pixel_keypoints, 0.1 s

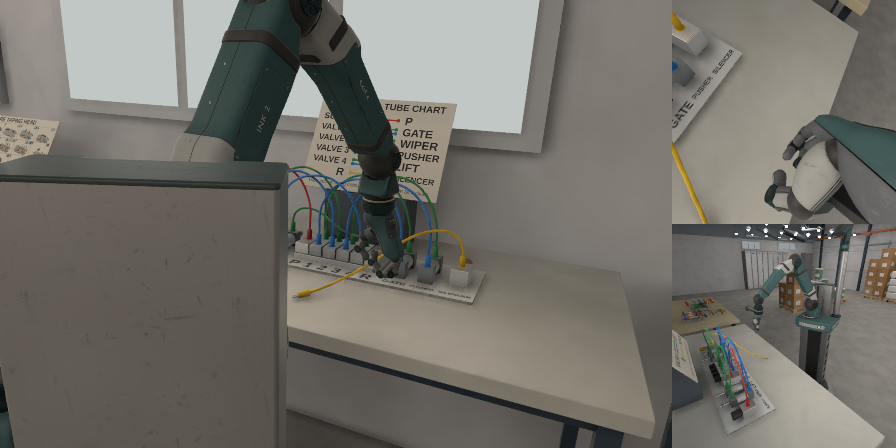R 64 87 1041, -46 62 63, 63 73 -26, 9, tips 18 30 106, 18 65 108, 6 44 74. Base. Camera 502, 4 -96 -29

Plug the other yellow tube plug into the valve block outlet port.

R555511510520553512530573510t500500500i500500500m500500500
